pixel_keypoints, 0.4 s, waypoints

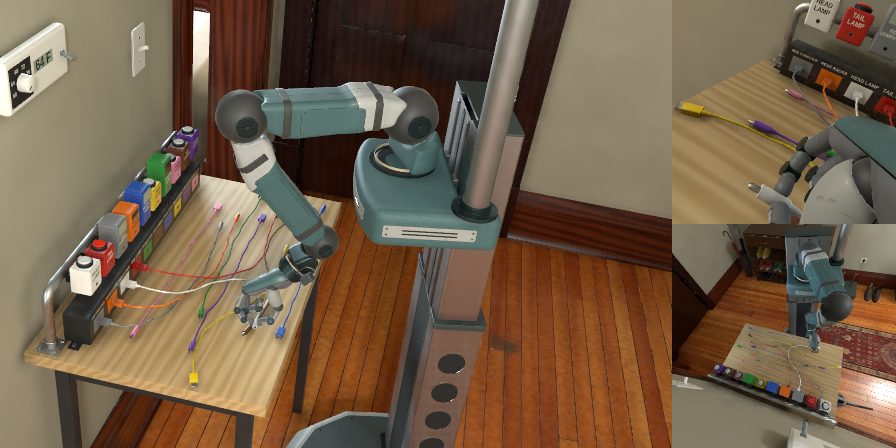R -177 221 1768, -16 97 19, -98 -17 7, 0, tips 18 35 106, 21 54 108, 7 45 63. Base. Camera 1216, 11 -83 -55

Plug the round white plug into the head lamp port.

R411524458407607459401606459t501508496i499492495m500500499 B500500500
